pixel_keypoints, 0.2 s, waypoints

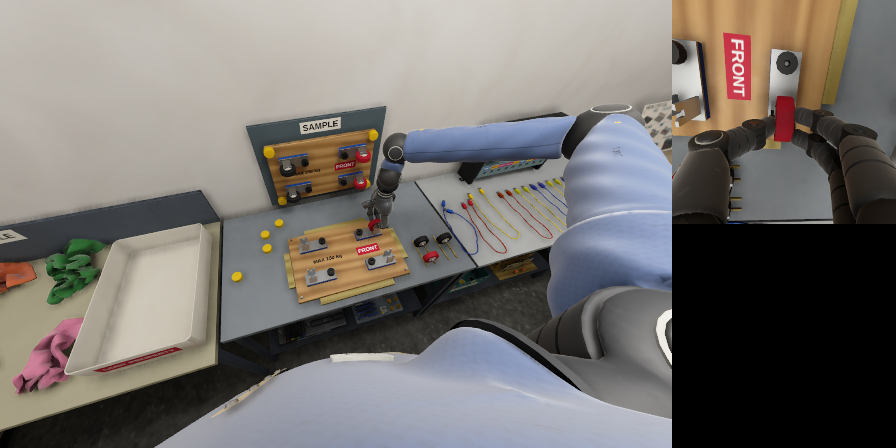R 174 -12 960, -1 56 83, -30 -79 53, 15, tips 0 -19 175, 15 19 177, -15 18 178. Camera 857, 0 -61 -79

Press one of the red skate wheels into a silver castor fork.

R544467500540496503539491496t500538478i500470486m500467484
